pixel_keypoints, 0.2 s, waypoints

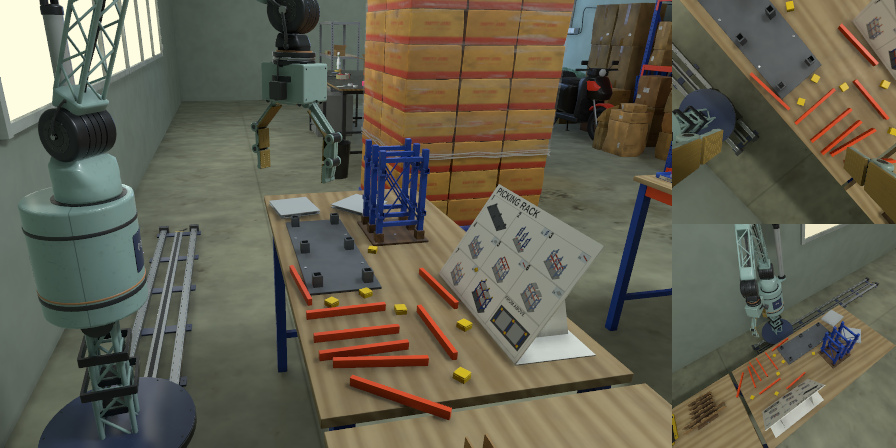R -93 -111 1120, -3 94 35, 80 23 -55, 176. Base. Camera 658, 1 -93 -37

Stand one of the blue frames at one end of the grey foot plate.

R486339570452405562522423578 B500500500
